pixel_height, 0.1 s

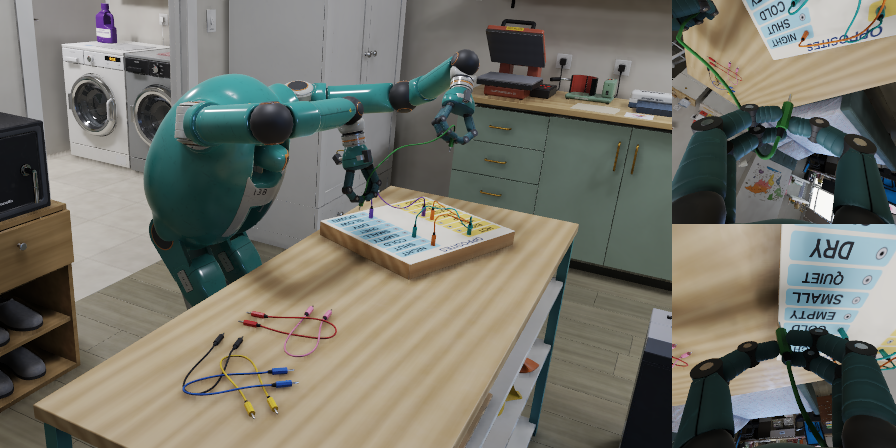R 103 558 1643, 23 96 -19, 69 -2 73, 3, tips 0 -13 129, 12 10 131, -12 4 129. L 319 397 1683, -15 76 -63, 92 34 18, 2, tips 0 12 130, 12 -10 131, -12 -4 129. Base. Camera 705, 2 35 94, 100 -6 0

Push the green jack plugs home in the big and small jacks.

R369188181502492493497t500505498i500492495m500498499 L461150276499504488498t500495497i500506498m500501500 B500500500
